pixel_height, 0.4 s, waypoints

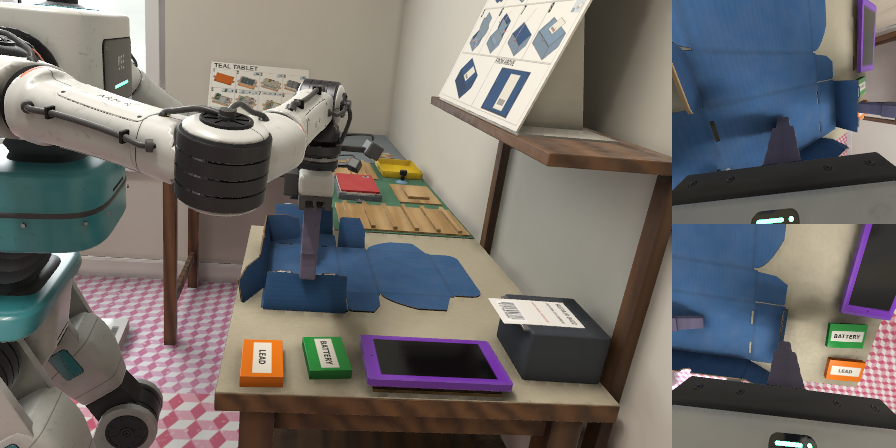R -12 351 805, 0 100 -1, 7 -1 -100, 0. L -13 409 997, 5 80 -60, 5 -60 -80, 0. Base. Camera 424, 3 32 95, 100 -9 0

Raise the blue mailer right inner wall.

R319266075502499500501 L308264000502499502500 B500500500
